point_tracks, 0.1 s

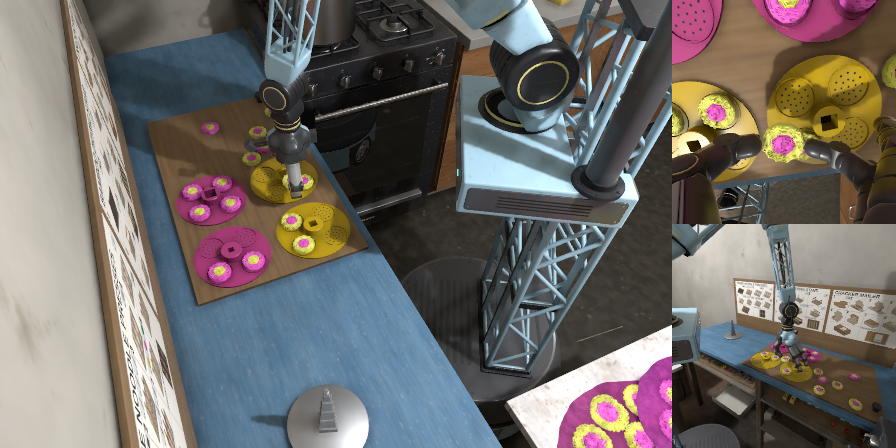R -110 -109 1280, 0 64 77, -21 -75 62, 48, tips 0 -37 160, 30 112 166, 0 34 160, -30 113 166. Base. Camera 947, -1 -66 -75
0: (288.3, 143.6, 1.188)
1: (293.8, 189.2, 1.259)
2: (289.5, 170.4, 1.301)
3: (0.000, -0.037, 0.160)
4: (0.030, 0.112, 0.166)
5: (0.000, 0.034, 0.160)
6: (-0.030, 0.113, 0.166)
base: (0.000, 0.000, 0.000)

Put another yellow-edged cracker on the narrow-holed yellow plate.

0: (301.7, 155.9, 1.159)
1: (306.9, 201.2, 1.231)
2: (301.5, 183.0, 1.271)
3: (0.000, -0.035, 0.159)
5: (0.000, 0.031, 0.159)
